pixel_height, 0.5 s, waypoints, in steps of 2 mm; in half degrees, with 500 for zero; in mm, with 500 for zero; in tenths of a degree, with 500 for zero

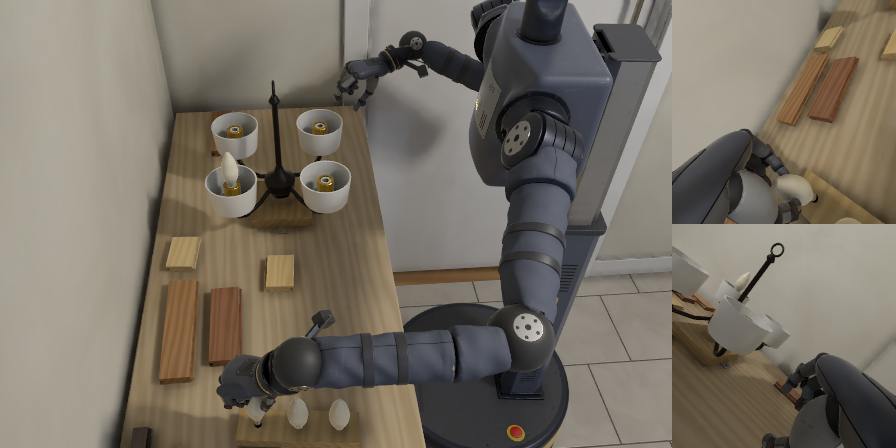R 32 932 1417, -48 85 -23, -77 -53 -36, 32, tips 15 14 124, 15 79 126, 6 44 74, -10 40 66, -21 39 60. L -131 952 577, 0 100 0, 88 0 -48, 13, tips 15 -27 124, 15 -66 125, 6 -44 68, -10 -40 60, -21 -40 54. Base. Camera 1894, 0 69 72, 100 0 0

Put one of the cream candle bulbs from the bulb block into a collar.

R346102481t500500500i500500500m500500500r500500500l500500500 L251343489500521500487t501487496i502512497m500500496r500498496l500498497 B500500500
